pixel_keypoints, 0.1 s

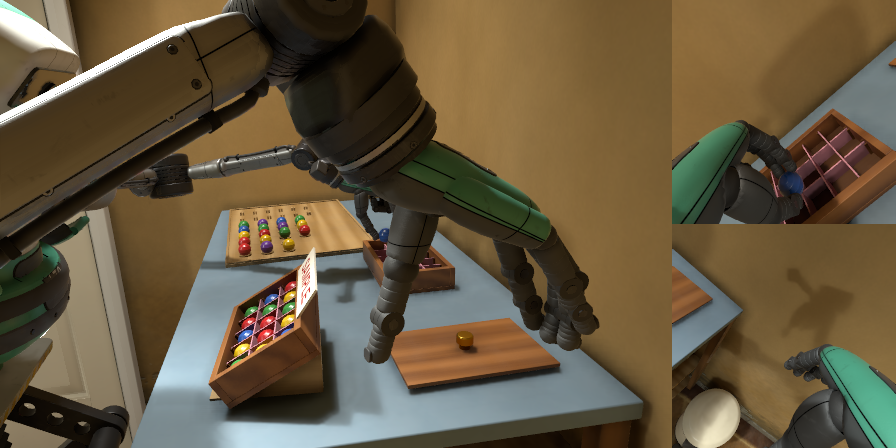R 85 71 318, 5 96 27, 97 -11 21, 96, tips 15 -12 123, 21 106 124, 4 106 125, -13 107 122, -28 104 102. L 99 14 965, 28 92 26, -96 27 8, 22, tips 15 -27 125, 24 -63 126, 7 -64 126, -10 -42 58, -22 -41 53. Base. Camera 377, -5 -96 -28

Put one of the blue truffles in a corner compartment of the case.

R629391499i500500500r500500500 L555435460564524463577517466t500494499i499503499m500503499r500501502l501501502 B500500500
